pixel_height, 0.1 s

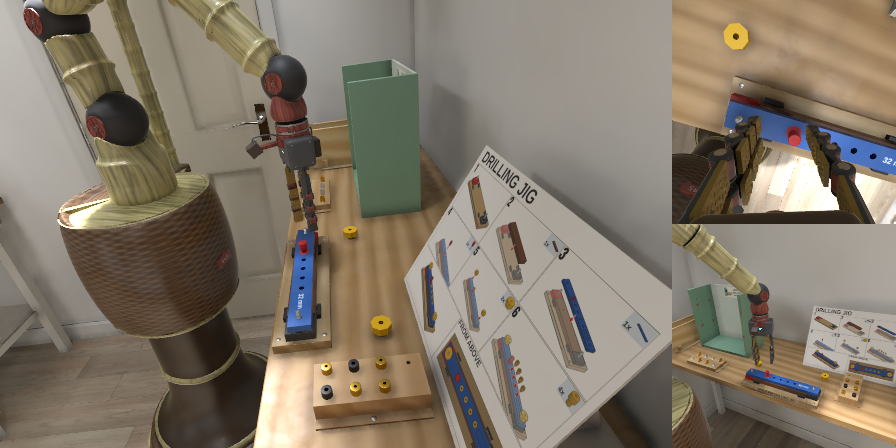R -107 367 729, -1 100 0, 37 0 -93, 48. Base. Camera 488, -6 47 88, 99 12 0

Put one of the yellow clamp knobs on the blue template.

R317211117501456500504 B500500500
